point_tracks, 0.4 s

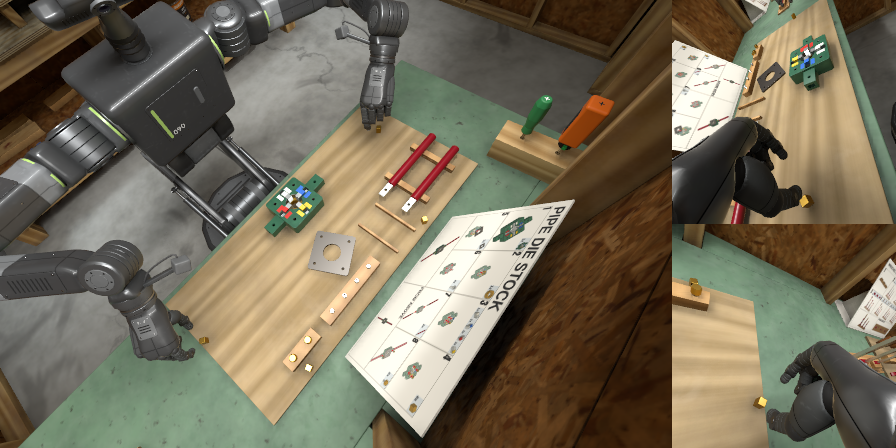R -303 235 649, 10 40 91, 27 87 -41, 22, tips 15 22 125, 15 73 126, 6 44 74, -10 41 66, -22 39 60. L 91 -277 829, 10 41 91, 26 -89 37, 22, tips 15 -21 125, 15 -73 125, 6 -43 74, -10 -41 65, -21 -39 59. Base. Camera 742, -10 -40 -91
0: (151.3, 332.2, 0.540)
1: (187.2, 327.2, 0.658)
2: (188.8, 347.8, 0.641)
3: (0.015, 0.022, 0.125)
4: (0.015, 0.073, 0.126)
5: (0.006, 0.044, 0.074)
6: (-0.010, 0.041, 0.066)
7: (-0.022, 0.039, 0.060)
10: (369.5, 80.1, 0.720)
11: (371.4, 111.3, 0.837)
12: (367.8, 123.6, 0.821)
13: (0.015, -0.021, 0.125)
14: (0.015, -0.073, 0.125)
15: (0.006, -0.043, 0.074)
16: (-0.010, -0.041, 0.065)
17: (-0.021, -0.039, 0.059)
base: (0.000, 0.000, 0.000)

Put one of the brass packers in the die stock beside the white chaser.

0: (151.2, 332.5, 0.540)
1: (187.2, 327.4, 0.658)
2: (188.9, 347.9, 0.641)
3: (0.015, 0.021, 0.124)
7: (-0.021, 0.039, 0.060)
10: (379.3, 74.0, 0.728)
11: (379.3, 105.6, 0.845)
12: (376.8, 117.8, 0.830)
16: (-0.010, -0.040, 0.066)
17: (-0.021, -0.039, 0.060)
